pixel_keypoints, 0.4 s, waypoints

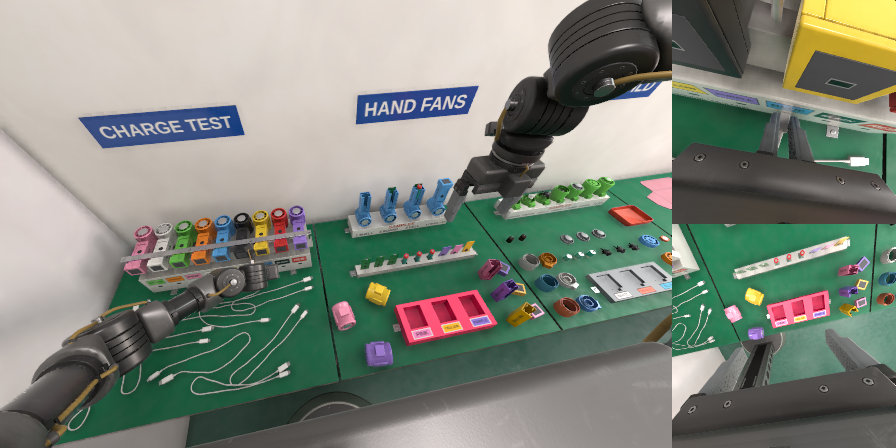R 289 -27 496, 0 65 76, 98 -14 12, 110. L -256 173 890, -11 12 99, 98 -13 12, 13. Base. Camera 838, 0 -66 -75

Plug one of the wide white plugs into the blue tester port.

R668403512609483510666471509 L423573504432567503427568505
